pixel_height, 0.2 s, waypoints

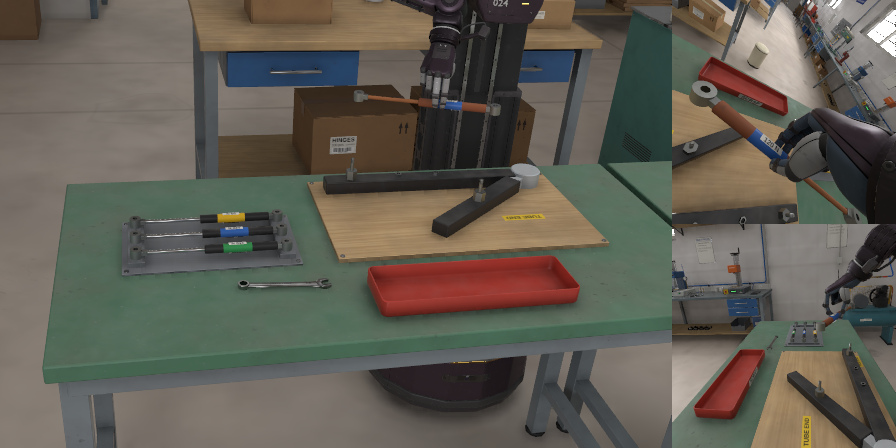R 254 604 1651, -1 100 0, -24 0 -97, 12, tips 12 26 104, 19 51 105, 5 51 105, -9 36 47, -18 35 43. Base. Camera 843, 3 48 88, 100 -6 0

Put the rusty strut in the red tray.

R439101239500500500488t502520492i498488495m499492496r500499499l500500500 B501483530
